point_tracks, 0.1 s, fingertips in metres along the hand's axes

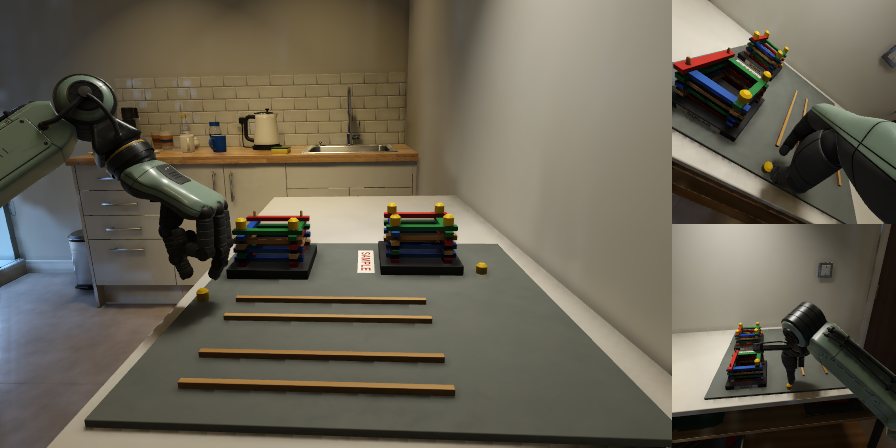R -201 65 617, 2 97 26, 99 1 -12, 11, tips 20 34 149, 21 77 150, 8 52 90, -13 49 79. Base. Camera 284, -2 -96 -26
0: (190.1, 186.7, 0.586)
1: (189.2, 266.4, 0.619)
2: (209.2, 266.9, 0.615)
3 thumb: (0.020, 0.034, 0.149)
4 index: (0.021, 0.077, 0.150)
5 middle: (0.008, 0.052, 0.090)
6 ring: (-0.013, 0.049, 0.079)
base: (0.000, 0.000, 0.000)

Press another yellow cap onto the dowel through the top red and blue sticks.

0: (190.1, 188.2, 0.587)
1: (189.2, 267.8, 0.620)
2: (209.1, 268.2, 0.617)
4 index: (0.020, 0.077, 0.150)
